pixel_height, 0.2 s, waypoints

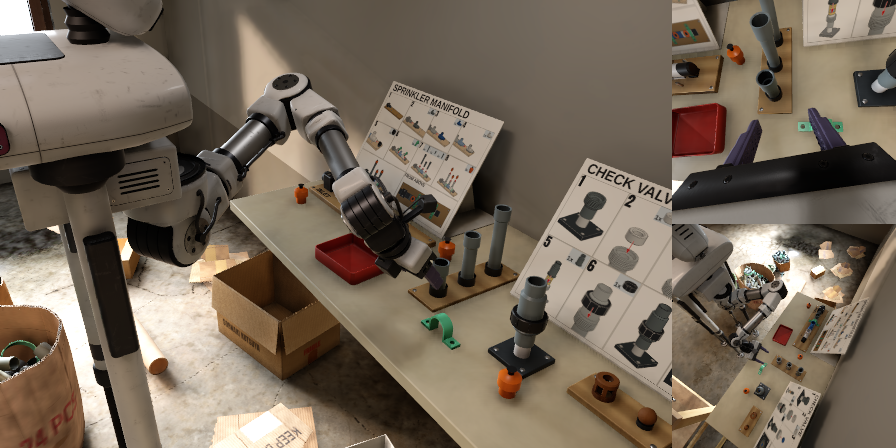R 158 561 872, 48 76 44, 67 1 -74, 66. Base. Camera 664, 1 47 88, 100 -1 0

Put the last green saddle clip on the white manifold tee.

R426294082499515500500 B500500500
